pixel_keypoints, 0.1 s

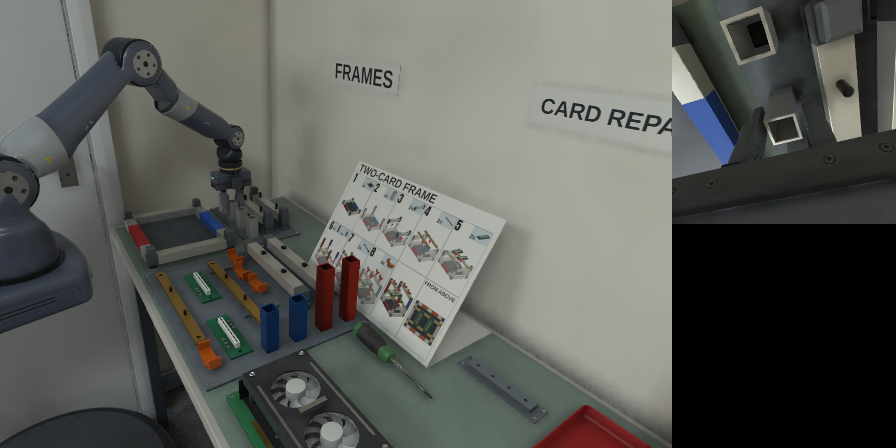R -318 -48 1315, -5 91 41, 82 -20 54, 37. Base. Camera 547, 5 -91 -41

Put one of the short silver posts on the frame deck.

R395420500394476507400474492
